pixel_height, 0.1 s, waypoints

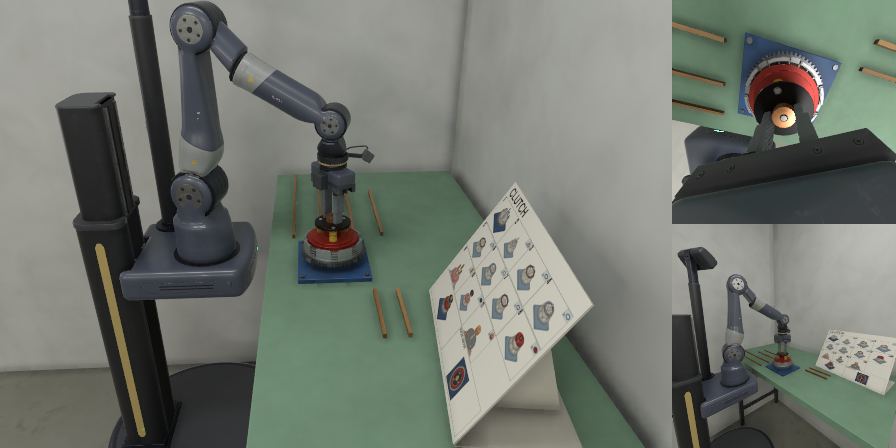R -10 526 1118, -1 100 0, 58 1 -81, 31. Base. Camera 653, 0 44 90, 100 0 0

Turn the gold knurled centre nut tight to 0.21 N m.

R332214127499601499485 B500501500
